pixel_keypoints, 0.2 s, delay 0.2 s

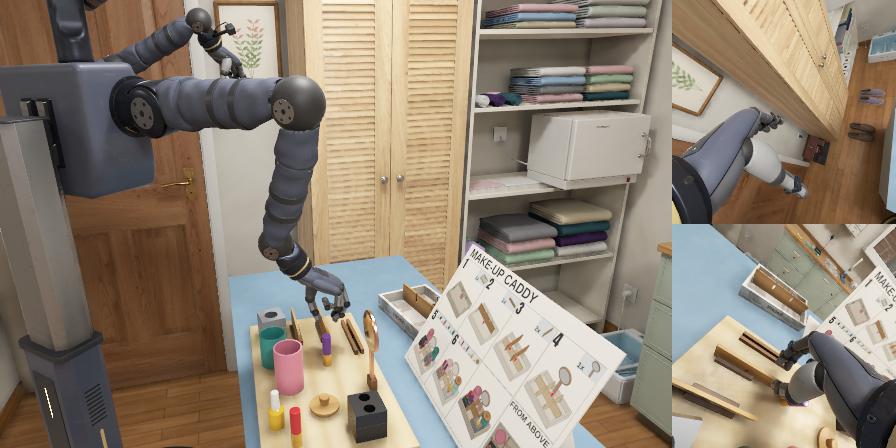R -22 210 1067, 3 95 32, 97 -10 20, 22, tips 15 29 124, 24 65 126, 6 65 126, -10 41 66, -22 39 59. L -330 -433 1493, 3 95 32, -49 29 -82, 96, tips 15 12 123, 21 -106 124, 4 -106 125, -13 -107 122, -28 -104 102. Base. Camera 632, -3 -95 -32

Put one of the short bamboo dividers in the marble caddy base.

R488565501479638500499635501t500500500i500501500m500500500r500500500l500500500 L394239500 B500500500
